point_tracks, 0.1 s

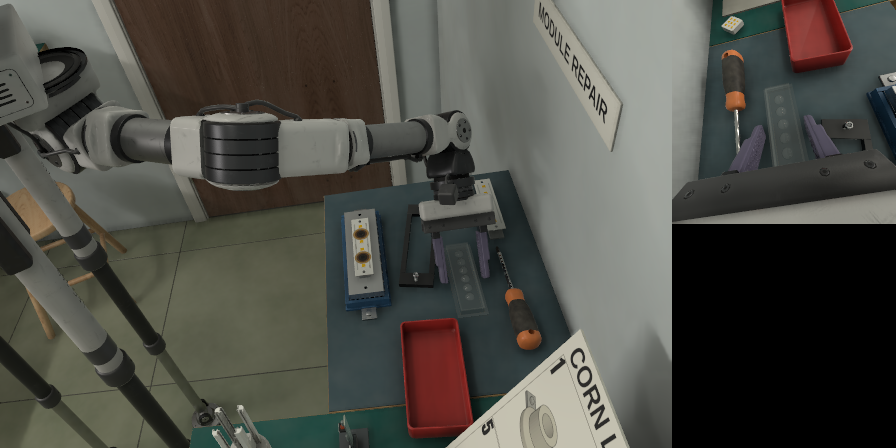R 206 78 936, 15 99 7, -99 14 7, 55. Camera 759, -16 -70 -70
0: (453.3, 197.6, 0.927)
1: (486.4, 268.4, 0.933)
2: (439.7, 274.6, 0.938)

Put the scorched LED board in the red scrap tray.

0: (453.3, 195.0, 0.923)
1: (486.6, 266.1, 0.929)
2: (439.7, 272.4, 0.934)
